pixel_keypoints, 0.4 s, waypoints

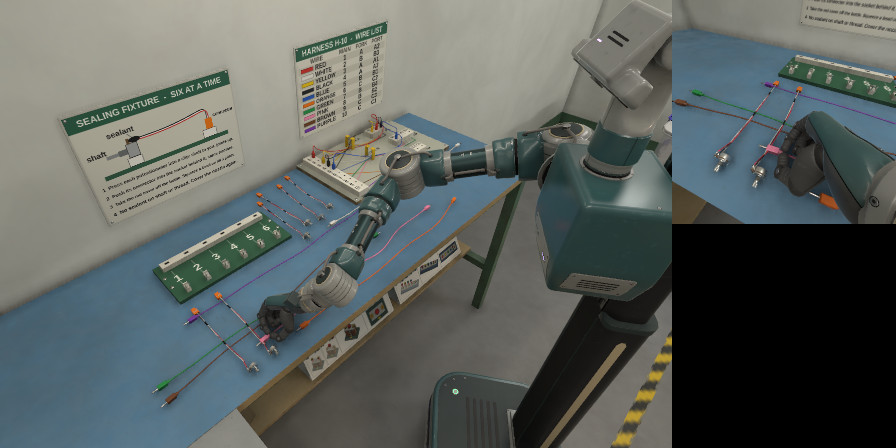R -152 257 949, -34 90 27, -74 -43 52, 0, tips 18 37 107, 19 53 109, 6 43 74, -10 40 66, -22 39 59. Base. Camera 1608, -1 -76 -65

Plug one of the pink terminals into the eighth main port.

R452595506t500506497i501492496m500500497r500500497l501500497 B500500500
